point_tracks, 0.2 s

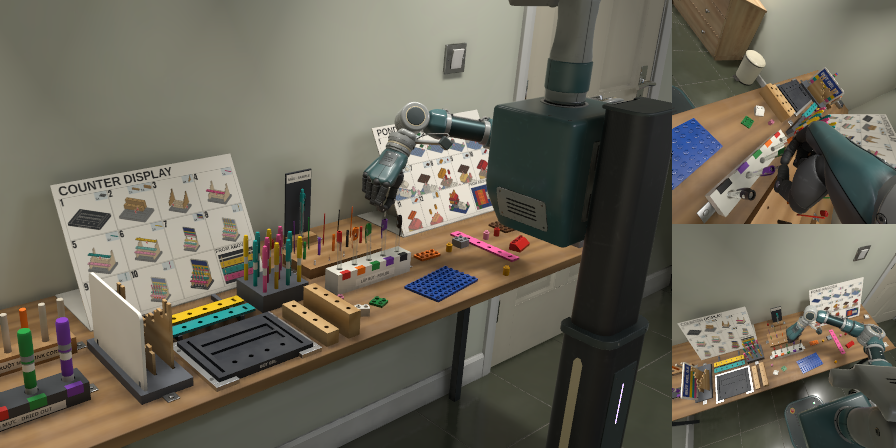R 110 -30 1779, -11 91 41, -54 29 -79, 0, tips 17 38 107, 19 52 108, 6 44 70, -10 41 63, -22 40 57. Base. Camera 785, 4 -93 -37
0: (390.0, 161.1, 1.730)
1: (384.9, 208.9, 1.787)
2: (380.6, 211.4, 1.771)
3: (0.017, 0.038, 0.107)
4: (0.019, 0.052, 0.108)
5: (0.006, 0.044, 0.070)
6: (-0.010, 0.041, 0.063)
7: (-0.022, 0.040, 0.057)
base: (0.000, 0.000, 0.000)

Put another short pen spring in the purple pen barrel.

0: (388.7, 163.6, 1.733)
1: (384.9, 211.6, 1.790)
2: (380.5, 214.1, 1.774)
3: (0.017, 0.040, 0.106)
4: (0.019, 0.050, 0.107)
5: (0.006, 0.044, 0.071)
7: (-0.021, 0.040, 0.058)
